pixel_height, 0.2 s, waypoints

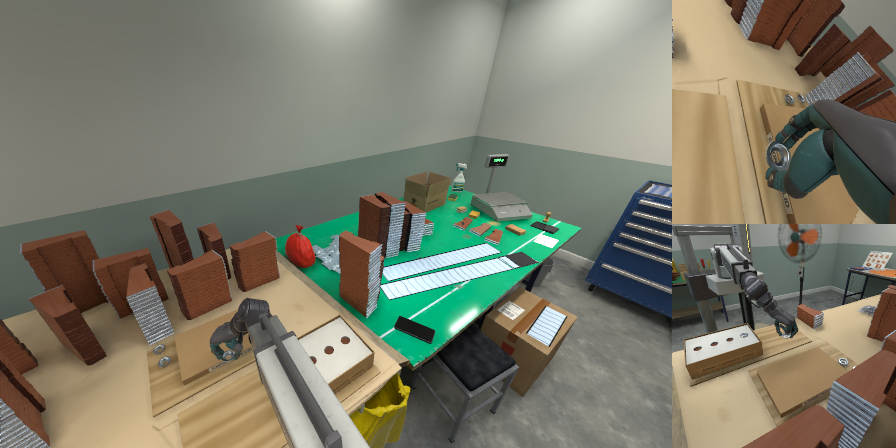R -353 783 557, -2 100 0, -99 -3 14, 36, tips 15 19 122, 24 69 123, 6 70 123, -8 29 64, -17 31 56. Base. Camera 904, 0 48 88, 100 0 0

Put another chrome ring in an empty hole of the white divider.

R245354118499496499485t501513497i500494499m500494498r500500500l500500501 B500500500
